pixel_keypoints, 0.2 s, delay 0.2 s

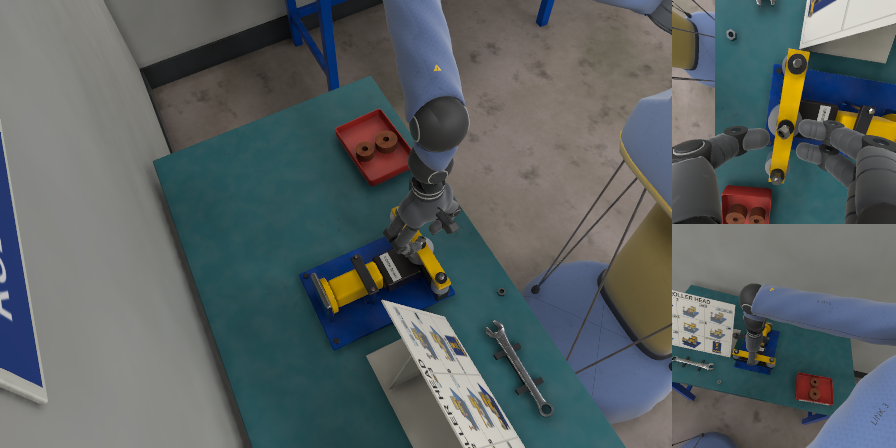R 182 27 1180, 8 51 86, -87 46 -19, 32, tips 0 -28 159, 15 26 161, -15 26 160. Base. Camera 1182, -8 -51 -86

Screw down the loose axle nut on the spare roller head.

R584478498586510502577535494t500500501i500500500m500500500 B500500500
